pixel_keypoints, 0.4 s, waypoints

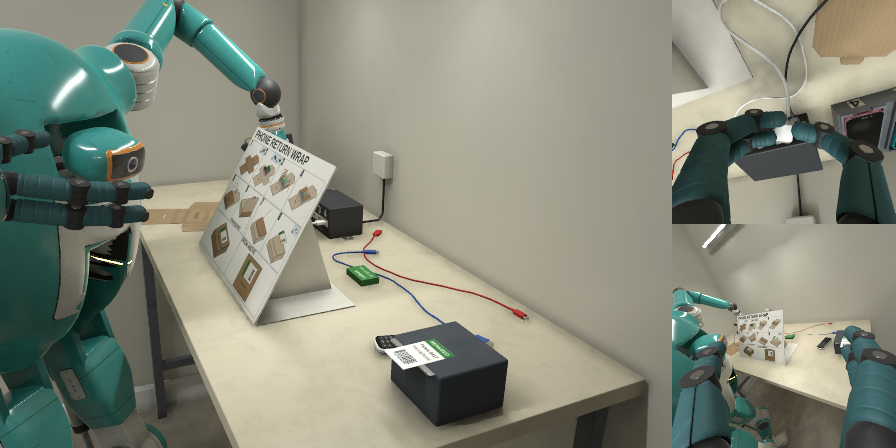R -238 -51 562, 53 -18 83, 79 44 -42, 126, tips 0 -75 146, 12 74 147, -12 74 147. L -125 -86 1475, 17 93 32, -4 -32 95, 9, tips 0 16 130, 12 -6 130, -12 -15 131. Base. Camera 497, 1 -95 -32

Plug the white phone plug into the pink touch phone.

R125440499202372500298466499 L417383545426448545427451552t500493496i500504498m500507497 B500500500
